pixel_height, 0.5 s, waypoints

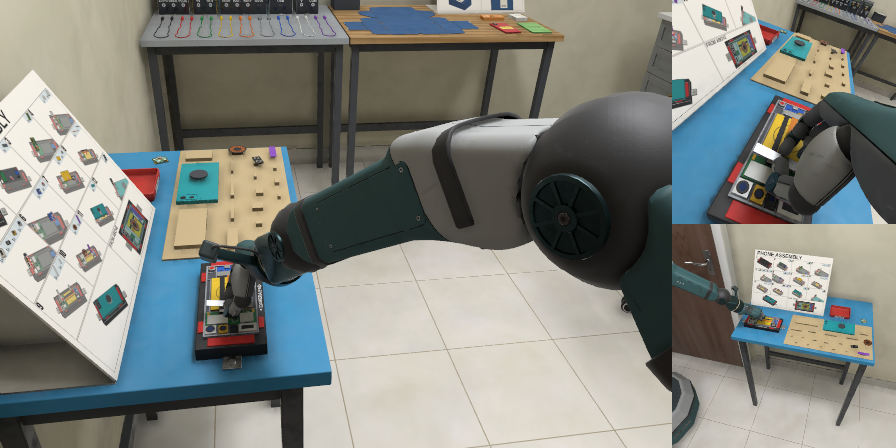R -133 508 604, -42 91 -5, -9 1 100, 0, tips 17 35 106, 19 54 108, 6 44 68. Base. Camera 542, 1 53 85, 100 -3 0

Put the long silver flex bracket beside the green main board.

R228309026500500500500t500501499i500498499m500500500 B500500500
